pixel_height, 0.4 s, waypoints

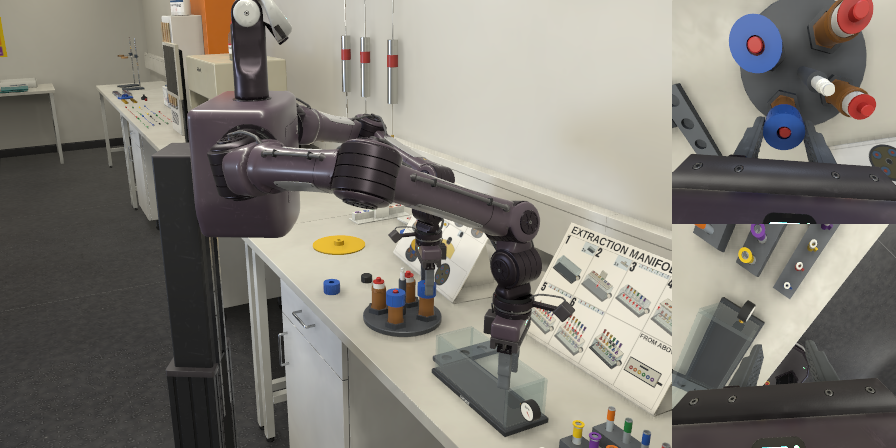R 292 640 1038, 0 100 0, -45 0 -89, 53. L 218 705 1570, 0 100 0, -6 0 100, 47. Base. Camera 810, -1 32 95, 100 2 0

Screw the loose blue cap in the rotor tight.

R507372170500501499500 L426285105500548500490 B500500500
